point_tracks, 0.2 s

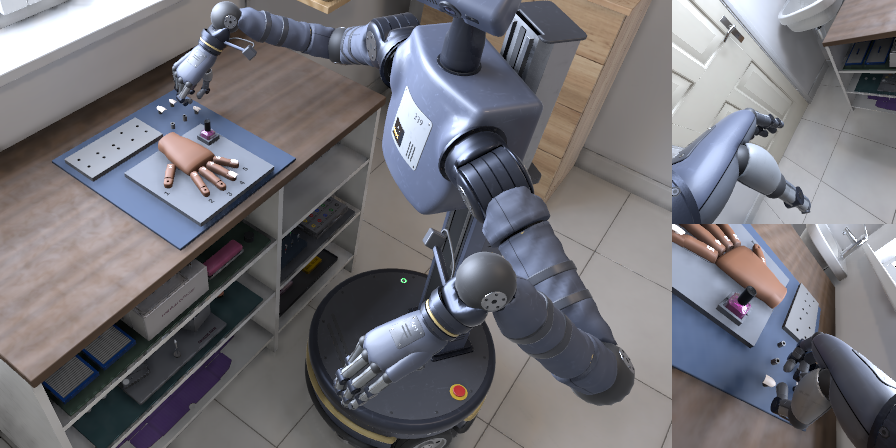R -353 -305 1607, -21 59 78, -63 52 -57, 7, tips 17 31 106, 18 63 108, 6 43 74, -10 41 65, -22 39 59. L 63 211 912, -8 68 73, 95 -17 27, 96, tips 15 12 123, 21 -106 124, 4 -106 125, -13 -107 122, -28 -104 102. Base. Camera 1032, 8 -68 -73
0: (194.9, 62.1, 1.514)
1: (197.0, 97.9, 1.615)
2: (188.8, 102.4, 1.600)
3: (0.017, 0.031, 0.106)
4: (0.018, 0.063, 0.108)
5: (0.006, 0.043, 0.074)
6: (-0.010, 0.041, 0.065)
7: (-0.022, 0.039, 0.059)
10: (392.2, 324.1, 0.825)
11: (417.0, 363.1, 0.928)
12: (340.6, 382.4, 0.896)
13: (0.015, 0.012, 0.123)
14: (0.021, -0.106, 0.124)
15: (0.004, -0.106, 0.125)
16: (-0.013, -0.107, 0.122)
17: (-0.028, -0.104, 0.102)
base: (0.000, 0.000, 0.000)

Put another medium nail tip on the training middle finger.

0: (195.5, 68.1, 1.526)
1: (197.4, 103.1, 1.627)
2: (189.2, 107.7, 1.611)
6: (-0.010, 0.041, 0.066)
10: (392.2, 324.3, 0.825)
11: (417.1, 363.3, 0.928)
12: (340.6, 382.6, 0.896)
